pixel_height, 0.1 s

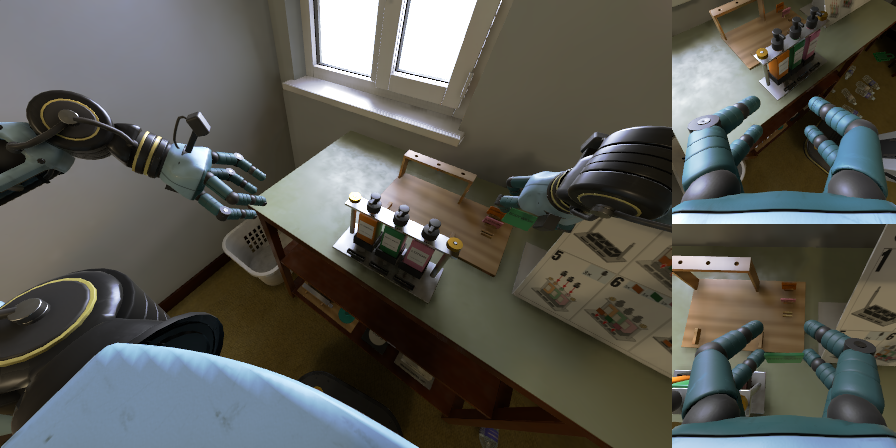R 359 307 297, 34 76 55, 83 3 -56, 41, tips 18 -29 131, 19 29 131, -19 29 131, -19 -29 131. L -148 282 304, 75 64 16, 21 -1 -98, 49, tips 18 33 131, 19 -32 131, -19 -33 131, -19 33 131. Base. Camera 533, 0 77 64, 100 0 0

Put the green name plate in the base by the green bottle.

R524218243506501495501t500500499i500500499m500495499r500505499 L253193251500500500501t500500499i500499499m500499500r500500500 B500500500
